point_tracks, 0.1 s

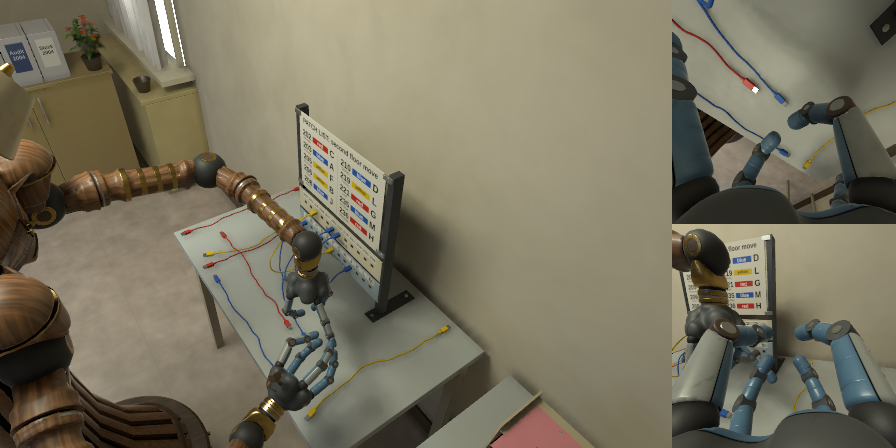R -35 317 1204, 62 -68 40, 65 73 22, 50, tips 0 -35 179, 35 0 179, 0 35 179, -35 0 179. L -86 270 1427, -3 75 66, 85 -32 41, 21, tips 0 20 163, 146 0 157, 0 -20 163, -146 0 157. Base. Camera 2049, 2 -76 -65
0: (291.1, 382.9, 1.157)
1: (312.7, 336.2, 1.196)
2: (330.5, 354.4, 1.212)
3: (0.000, -0.035, 0.179)
4: (0.035, 0.000, 0.179)
5: (0.000, 0.035, 0.179)
6: (-0.035, 0.000, 0.179)
10: (306.7, 284.9, 1.348)
11: (312.9, 308.1, 1.435)
12: (301.2, 313.5, 1.418)
13: (0.000, 0.020, 0.163)
14: (0.146, 0.000, 0.157)
15: (0.000, -0.020, 0.163)
16: (-0.146, 0.000, 0.157)
base: (0.000, 0.000, 0.000)

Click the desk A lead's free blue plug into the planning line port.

0: (290.8, 382.6, 1.157)
1: (312.6, 336.1, 1.197)
2: (330.2, 354.1, 1.212)
10: (307.5, 293.9, 1.371)
11: (314.2, 316.4, 1.458)
12: (302.5, 321.8, 1.442)
13: (0.000, 0.021, 0.163)
14: (0.145, 0.000, 0.158)
15: (0.000, -0.019, 0.163)
